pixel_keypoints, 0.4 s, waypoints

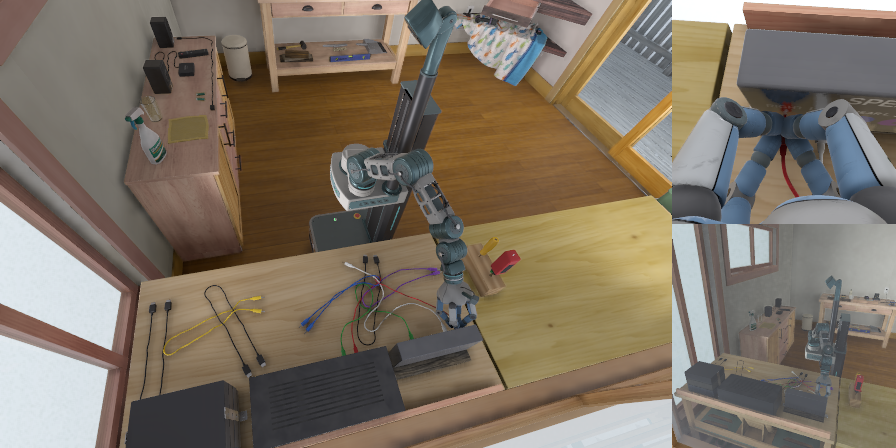R 402 334 1016, 16 96 23, -86 2 51, 6, tips 0 -11 152, 7 0 150, 0 15 155, -16 0 155. Base. Camera 1083, 7 -57 -82

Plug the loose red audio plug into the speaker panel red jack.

R617603495626654492614651497t500491504i511500505m500500500r501500499 B500500500
